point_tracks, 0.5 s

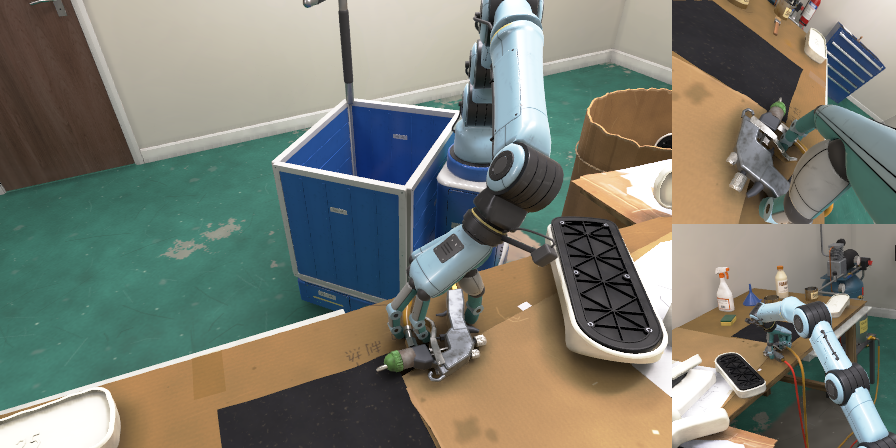R 169 157 748, 13 79 61, -96 24 -11, 79, tips 18 9 148, 28 87 149, 8 124 149, -12 51 67, -26 50 61. Camera 604, -9 -80 -60
0: (442.3, 266.9, 0.675)
1: (470.4, 313.7, 0.753)
2: (412.0, 330.2, 0.742)
3: (0.018, 0.009, 0.148)
4: (0.028, 0.087, 0.149)
5: (0.008, 0.124, 0.149)
6: (-0.012, 0.051, 0.067)
7: (-0.026, 0.050, 0.061)

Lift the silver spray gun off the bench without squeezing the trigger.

0: (444.4, 236.4, 0.641)
1: (469.6, 289.9, 0.718)
2: (417.5, 304.5, 0.709)
3: (0.019, 0.025, 0.147)
4: (0.028, 0.080, 0.147)
5: (0.008, 0.113, 0.150)
7: (-0.026, 0.050, 0.060)
